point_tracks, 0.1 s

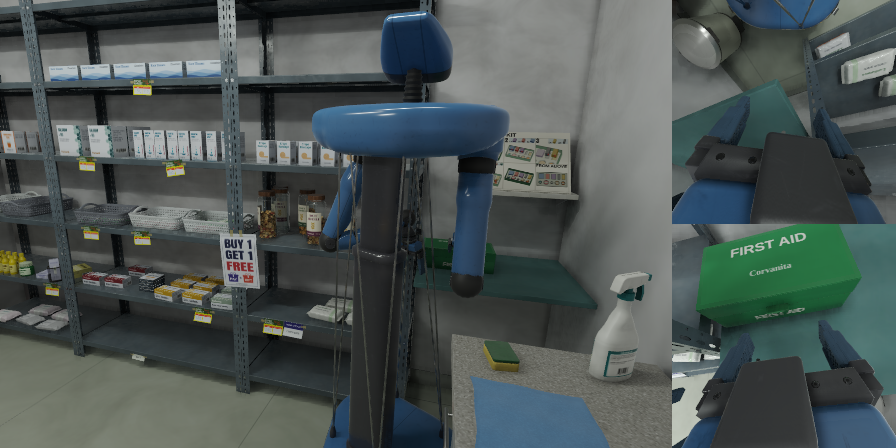R 540 111 1599, 21 44 87, 96 8 -27, 94. L 323 186 1585, 17 93 32, -61 -15 77, 93. Base. Camera 594, 2 -97 -23
0: (464.4, 237.5, 1.494)
1: (447.8, 247.7, 1.614)
2: (476.0, 250.3, 1.583)
10: (408.3, 241.0, 1.547)
11: (401.4, 263.9, 1.629)
12: (422.0, 270.4, 1.542)
base: (0.000, 0.000, 0.000)

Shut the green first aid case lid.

done
